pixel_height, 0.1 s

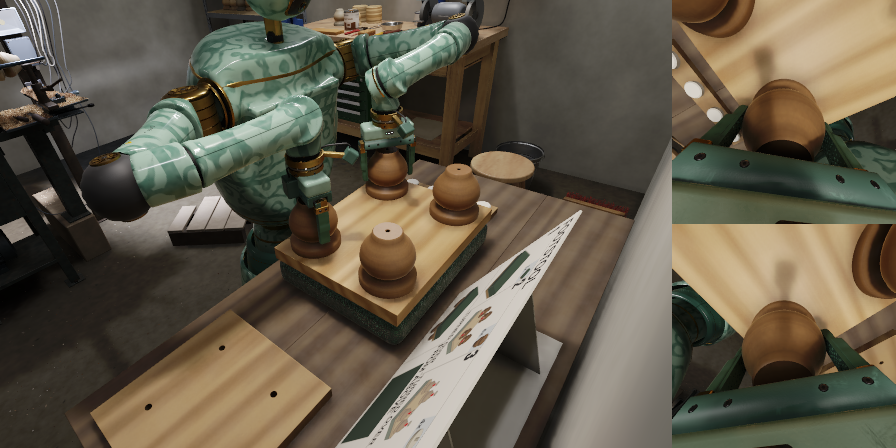R -76 443 625, 1 100 0, 43 0 -90, 96. L 91 443 818, 2 100 -1, -99 1 -14, 97. Base. Camera 568, -4 58 81, 100 7 0

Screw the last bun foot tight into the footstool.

R313222125500552500490 L386170124500551504490 B500500500
